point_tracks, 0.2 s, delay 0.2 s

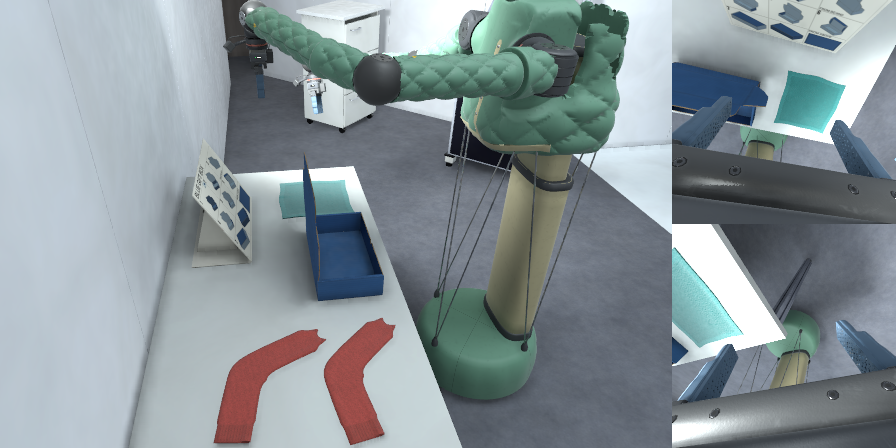R -77 -496 2236, 13 97 22, 14 -24 96, 110. L -234 -422 1579, 0 84 54, -15 -54 83, 110. Base. Camera 1013, 0 -84 -55
0: (313.4, 81.9, 2.209)
1: (314.7, 110.4, 2.173)
2: (319.8, 109.6, 2.298)
10: (256.3, 47.0, 1.514)
11: (259.0, 80.4, 1.633)
12: (260.3, 93.6, 1.525)
base: (0.000, 0.000, 0.000)

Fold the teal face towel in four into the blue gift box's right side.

0: (305.5, 100.1, 2.167)
1: (307.3, 129.1, 2.128)
2: (312.8, 127.8, 2.253)
10: (256.4, 47.1, 1.514)
11: (259.0, 80.4, 1.633)
12: (260.3, 93.8, 1.525)
